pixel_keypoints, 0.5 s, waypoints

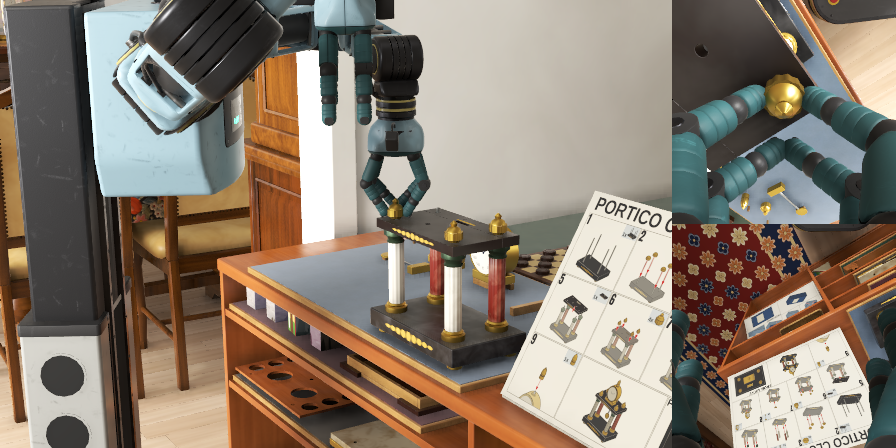R 12 -133 1238, 2 97 25, 1 -25 97, 112, tips 19 -66 131, 19 66 131, -19 66 131, -19 -66 131. L 91 -29 1690, 2 97 25, -99 -1 13, 18, tips 18 17 131, 19 -17 131, -19 -5 127, -19 6 127. Base. Camera 603, -2 -97 -25

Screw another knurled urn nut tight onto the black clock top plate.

R508155500510333500510307500i500500500m500500500 L569354494566470499574474490t500482492i500527487m500513493r500487493 B500500500
